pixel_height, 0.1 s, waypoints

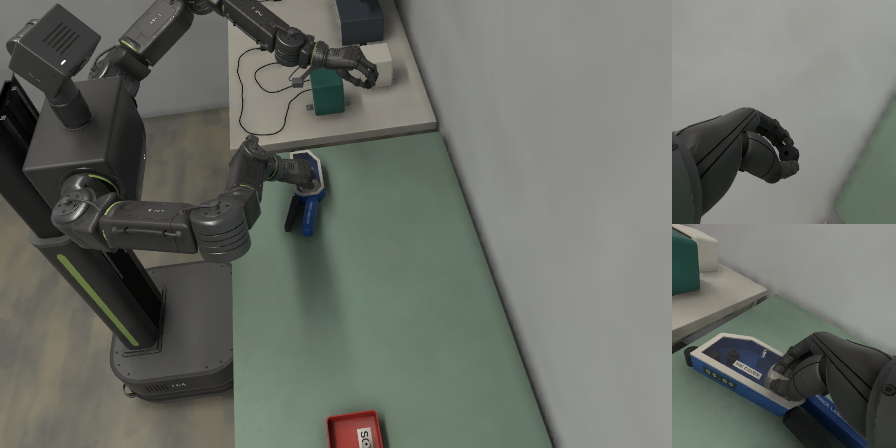R -152 1028 914, 2 95 31, 99 -7 13, 7, tips 13 30 105, 20 49 106, 5 49 105, -8 36 47, -17 33 44. L 26 829 1035, 64 77 -3, -73 62 29, 17, tips 12 -24 104, 20 -54 105, 5 -53 105, -9 -36 47, -18 -35 43. Base. Camera 1080, -5 80 60, 100 6 0

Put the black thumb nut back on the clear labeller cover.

R300178052500500500493t502512496i499494498m500494498r500499500l500499501 L366082249500498501485t502486496i498508497m500507498r500500500l500500500 B500500500
